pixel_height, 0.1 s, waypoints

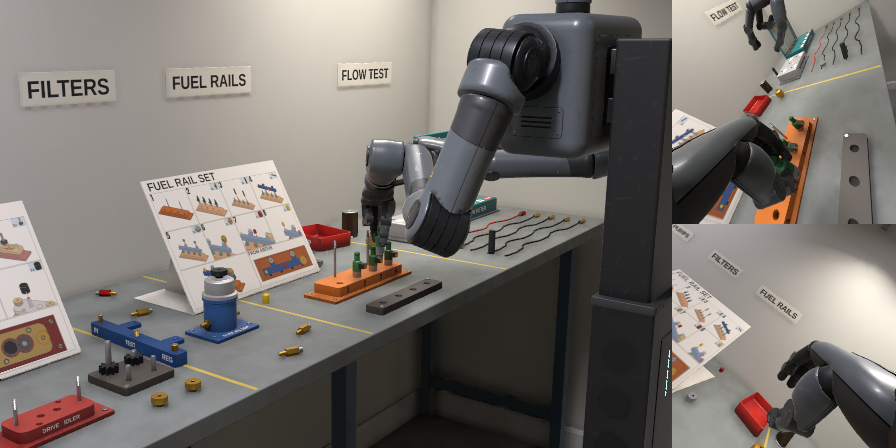R 181 310 2037, -57 78 27, -71 -63 33, 40, tips 17 18 123, 26 75 125, 6 75 125, -13 40 67. L 102 415 1765, 0 100 0, 13 0 -99, 22, tips 16 -28 123, 25 -66 124, 6 -68 124, -14 -42 56. Base. Camera 544, 0 21 98, 100 0 0

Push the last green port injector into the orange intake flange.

R408171235500500499499t500500500i500501500m500500500r500500500 L355238129500450500486t507458478i498522491m500524488r500501501 B500500500
